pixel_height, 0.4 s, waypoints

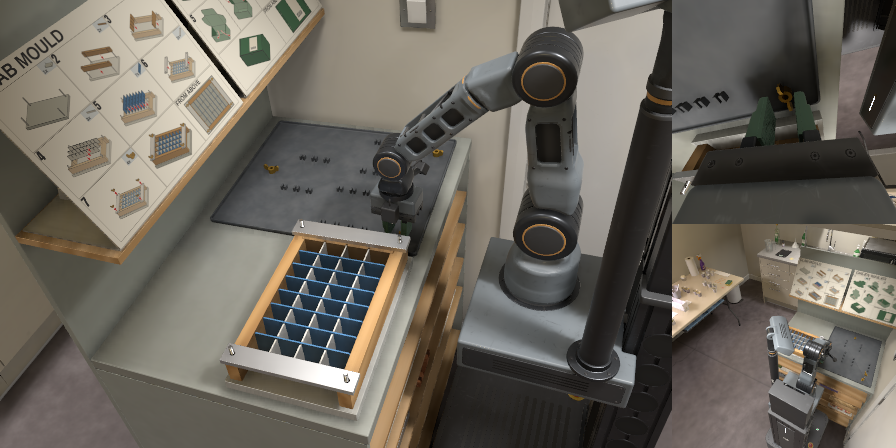R 36 919 993, 0 100 1, 90 1 -43, 26. Base. Camera 968, -7 67 74, 99 10 0

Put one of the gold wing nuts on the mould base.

R398238019 B500500500
